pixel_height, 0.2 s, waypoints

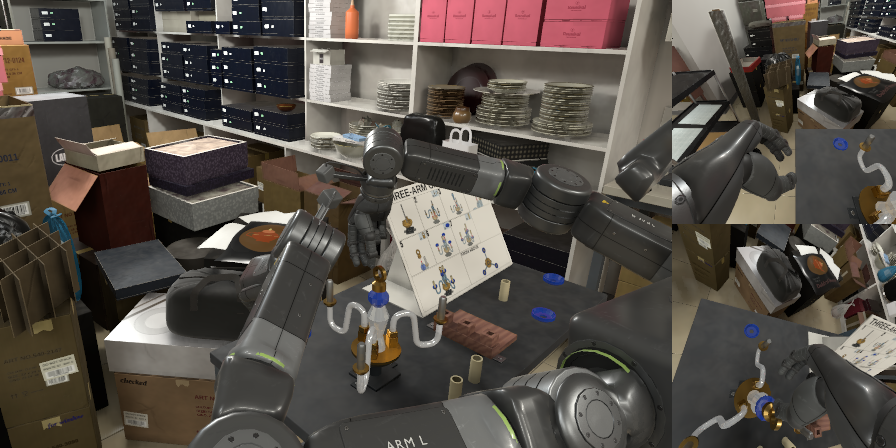R 62 422 892, 10 95 -31, -25 33 91, 35, tips 11 26 123, 24 76 125, 6 76 125, -10 40 66, -21 39 59. L -79 415 726, 21 86 46, 91 0 -42, 24, tips 15 -28 124, 24 -66 125, 6 -66 125, -10 -40 66, -22 -39 60. Base. Camera 666, 0 36 93, 100 -1 0

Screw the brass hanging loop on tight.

R367256254507490503493t503501502i500493500m500495500r500501500l500500499 L283299251499500500501t500500500i500500500m500500500r500500500l500500500 B499500500
